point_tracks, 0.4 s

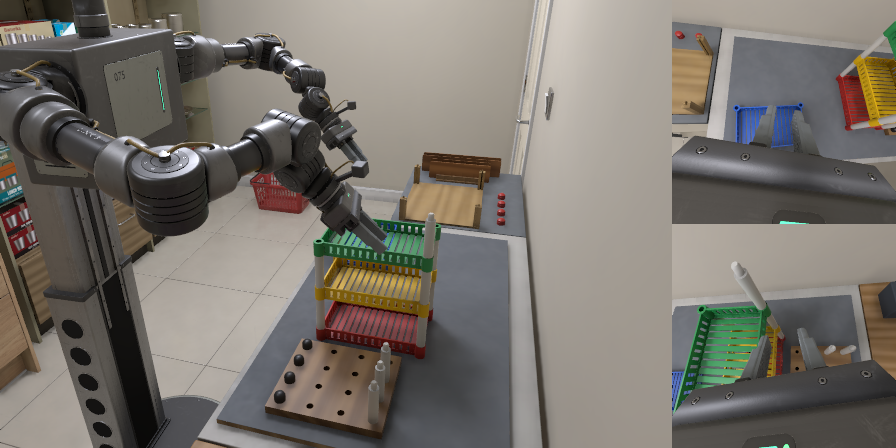R 82 32 970, 71 65 25, -9 45 -89, 38. L 69 -181 1459, 63 77 2, -47 40 -79, 24. Base. Camera 781, -1 -90 -45
0: (333.2, 197.9, 0.939)
1: (378.5, 232.7, 0.996)
2: (378.1, 247.3, 0.944)
10: (332.6, 127.1, 1.457)
11: (355.8, 162.1, 1.442)
12: (362.4, 157.5, 1.477)
base: (0.000, 0.000, 0.000)

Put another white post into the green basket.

0: (331.2, 257.0, 0.941)
1: (374.5, 285.8, 1.006)
2: (377.6, 303.1, 0.954)
10: (332.9, 127.3, 1.458)
11: (356.0, 162.2, 1.443)
12: (362.6, 157.6, 1.477)
